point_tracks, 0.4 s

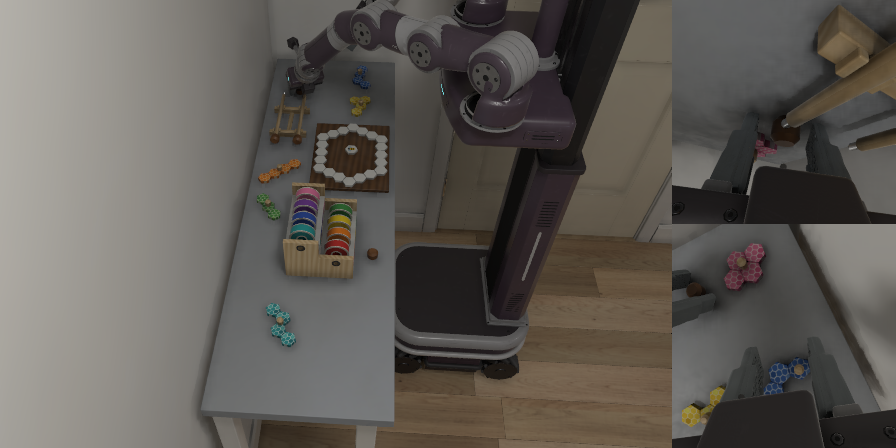R 50 -526 1778, -47 45 76, 33 -70 63, 42. L -103 -395 1801, -18 13 97, -95 24 -21, 45. Base. Camera 1106, 0 -66 -75
0: (374.3, 9.8, 1.687)
1: (349.0, 45.2, 1.758)
2: (355.7, 34.0, 1.797)
10: (305.1, 71.9, 1.684)
11: (288.7, 89.2, 1.794)
12: (310.1, 85.0, 1.808)
base: (0.000, 0.000, 0.000)

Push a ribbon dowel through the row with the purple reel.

0: (374.2, 9.8, 1.687)
1: (349.0, 45.2, 1.758)
2: (355.7, 34.0, 1.797)
10: (304.8, 71.7, 1.685)
11: (295.0, 87.7, 1.799)
12: (303.2, 86.1, 1.804)
